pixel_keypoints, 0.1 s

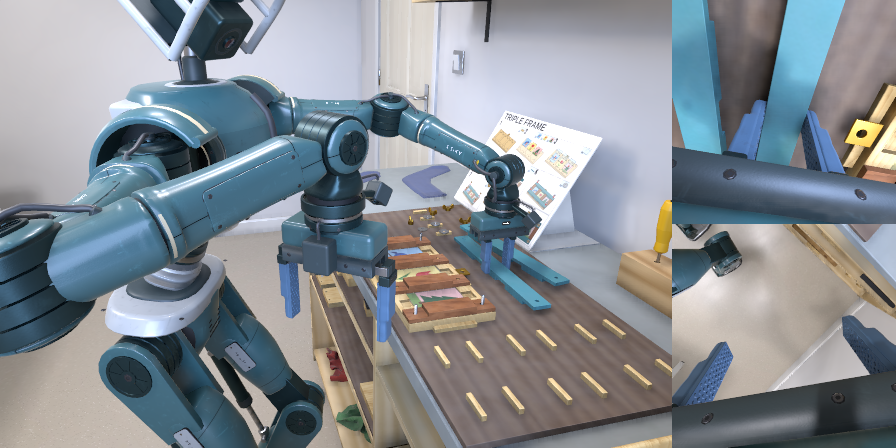R 0 110 599, 2 93 37, 89 15 -43, 110. L 342 89 1083, 3 93 37, -98 11 -19, 36. Base. Camera 515, -2 -93 -36

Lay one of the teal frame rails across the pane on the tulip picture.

L662482500648563501667558499 B500500500
